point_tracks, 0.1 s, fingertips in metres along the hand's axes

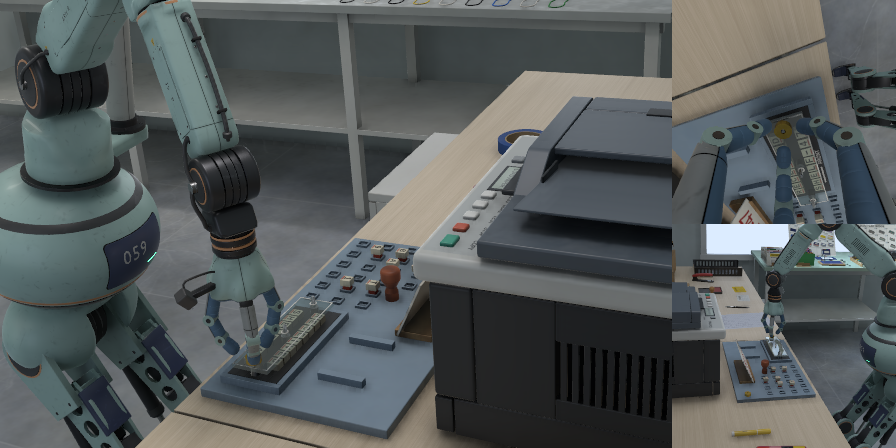R -119 169 1417, 10 90 42, -24 -38 89, 33, tips 0 -24 147, 22 12 147, -22 12 147. Base. Camera 811, -9 -90 -42
0: (237.3, 268.0, 1.368)
1: (252.5, 354.3, 1.394)
2: (246.2, 335.5, 1.441)
3 thumb: (0.000, -0.024, 0.147)
4 index: (0.022, 0.012, 0.147)
5 middle: (-0.022, 0.012, 0.147)
base: (0.000, 0.000, 0.000)

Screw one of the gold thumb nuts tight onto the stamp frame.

0: (237.3, 268.0, 1.367)
1: (252.9, 354.3, 1.394)
2: (246.0, 335.5, 1.441)
3 thumb: (0.000, -0.025, 0.147)
4 index: (0.021, 0.012, 0.147)
